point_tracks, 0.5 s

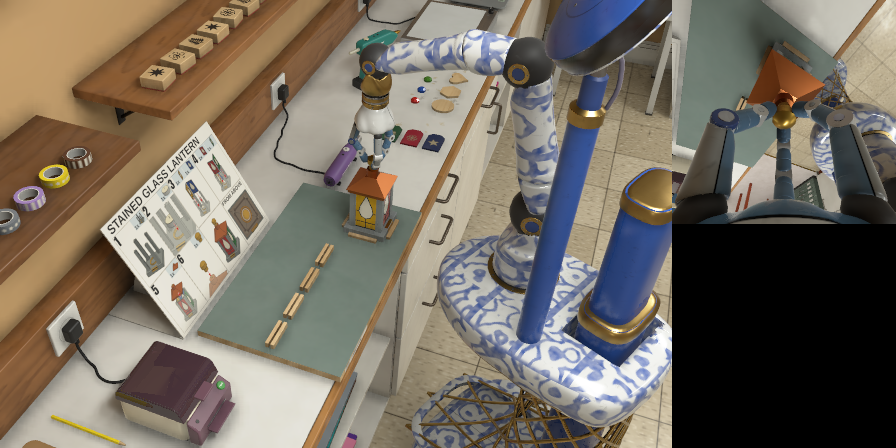R 86 -151 1722, 0 76 65, 94 23 -27, 22, tips 0 -18 146, 16 10 146, -17 9 147. Base. Camera 1230, 0 -76 -65
0: (373.8, 113.4, 1.644)
1: (363.6, 155.9, 1.727)
2: (380.7, 159.6, 1.716)
3: (0.000, -0.018, 0.146)
4: (0.016, 0.010, 0.146)
5: (-0.017, 0.009, 0.147)
base: (0.000, 0.000, 0.000)

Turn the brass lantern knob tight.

0: (374.2, 112.3, 1.642)
1: (362.8, 155.0, 1.725)
2: (382.3, 158.5, 1.715)
3: (0.000, -0.021, 0.146)
4: (0.018, 0.011, 0.147)
5: (-0.019, 0.010, 0.147)
